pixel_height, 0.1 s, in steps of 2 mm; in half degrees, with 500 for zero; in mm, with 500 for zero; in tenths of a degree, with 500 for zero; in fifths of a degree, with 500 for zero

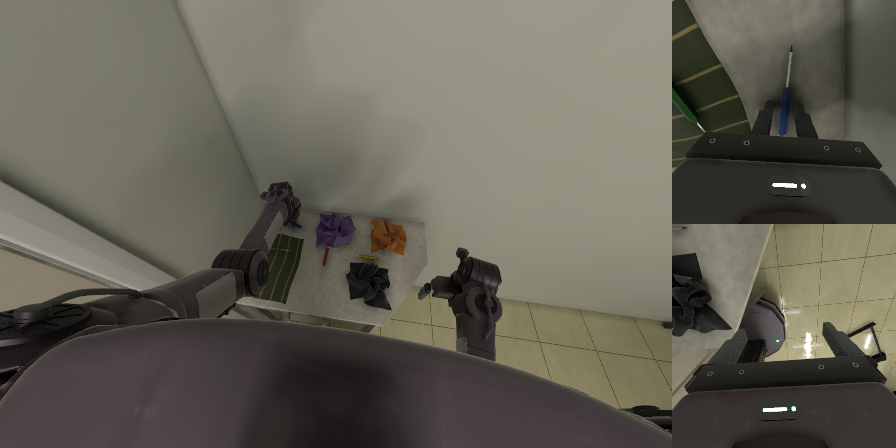R 318 693 175, 0 100 0, 99 0 -15, 110. L -183 784 508, 1 100 7, 47 -6 88, 30. Base. Head 9 57. Camera 1597, 0 84 54, 100 0 0

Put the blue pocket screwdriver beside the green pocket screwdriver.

R440298452 L291222407500500500495 B500500500
